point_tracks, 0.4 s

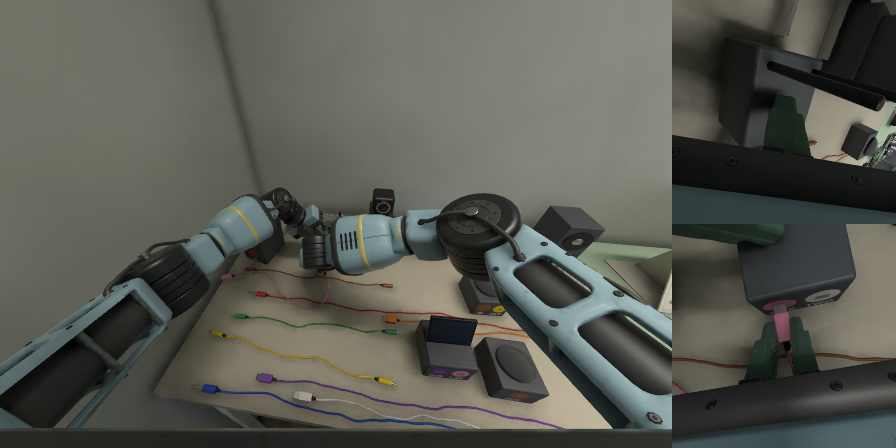R -40 119 702, 0 26 96, 100 1 -1, 14. L -36 41 739, 62 47 63, 78 -47 -41, 0. Base. Head 0 40. Camera 590, 0 -77 -64
0: (319.6, 256.5, 0.586)
1: (316.9, 261.0, 0.702)
2: (327.7, 261.1, 0.702)
10: (298.0, 217.7, 0.663)
11: (326.6, 234.0, 0.735)
12: (321.9, 236.7, 0.743)
base: (0.000, 0.000, 0.000)
head: (0.001, 0.700)

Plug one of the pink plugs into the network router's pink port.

0: (321.7, 251.2, 0.600)
1: (321.4, 255.5, 0.716)
2: (327.7, 255.6, 0.716)
10: (298.1, 222.9, 0.674)
11: (325.4, 239.6, 0.746)
12: (320.7, 242.1, 0.754)
